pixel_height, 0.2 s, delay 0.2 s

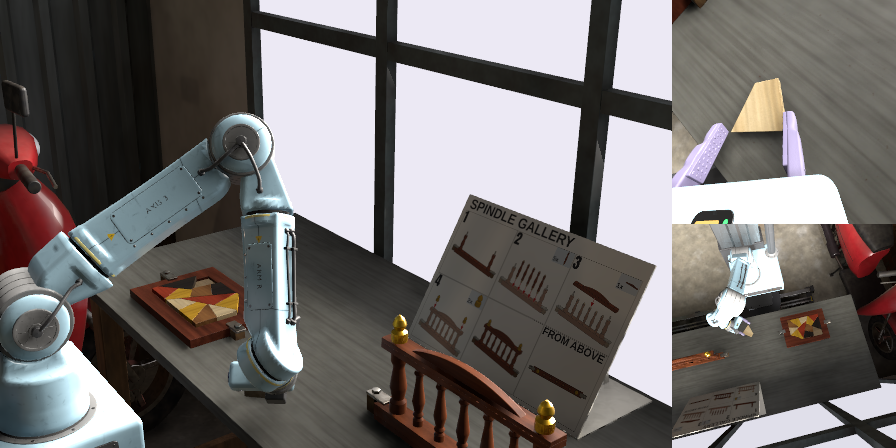R -99 818 1337, 2 69 72, 100 0 -4, 68. Base. Camera 842, 0 36 93, 100 1 0

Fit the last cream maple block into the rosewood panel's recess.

R280385025500500500488 B500500500
